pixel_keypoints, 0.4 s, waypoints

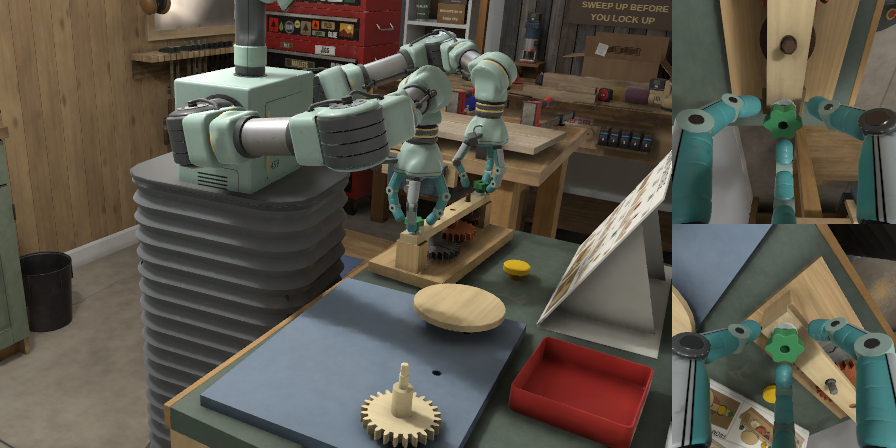R 147 -10 1268, -3 93 35, 24 -33 91, 49, tips 0 -33 147, 29 16 147, -28 16 146. L 324 -94 1509, -4 94 35, -100 -4 0, 49, tips 0 32 146, 28 -16 147, -28 -16 147. Base. Camera 565, 4 -93 -35

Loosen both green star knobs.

R582398500574499504579483497t500508500i492496500m507496500 L649357501630435500656437500t500493501i492504500m507504500 B500500500
